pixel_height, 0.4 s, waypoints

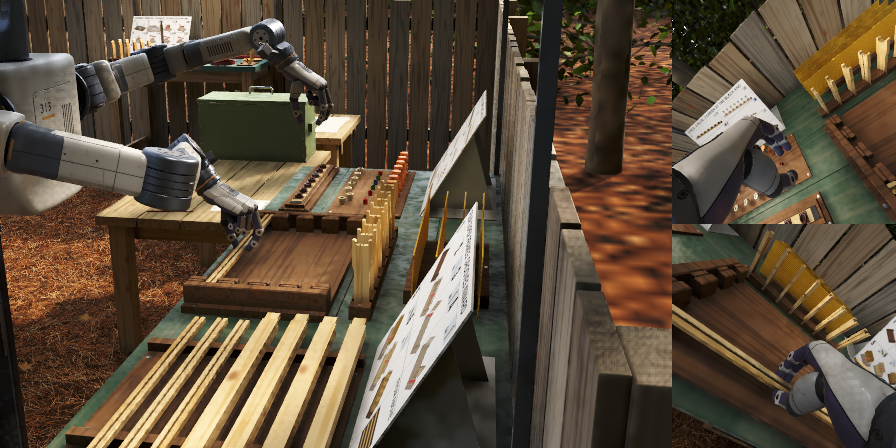R -198 568 1645, 7 100 -4, 98 -7 -17, 14, tips 14 33 124, 23 61 125, 6 61 126, -10 43 56, -21 38 53. L -63 360 1959, 0 100 0, -99 0 17, 29, tips 15 -25 124, 24 -69 125, 6 -69 125, -10 -40 66, -21 -39 60. Base. Camera 603, 0 30 95, 100 0 0

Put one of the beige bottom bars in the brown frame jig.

R243251015501500499486t501520493i500491497m499488495r500500500l500501500 L309118243500500500500t500500500i500501500m500500500r500500499l500500500 B500500500
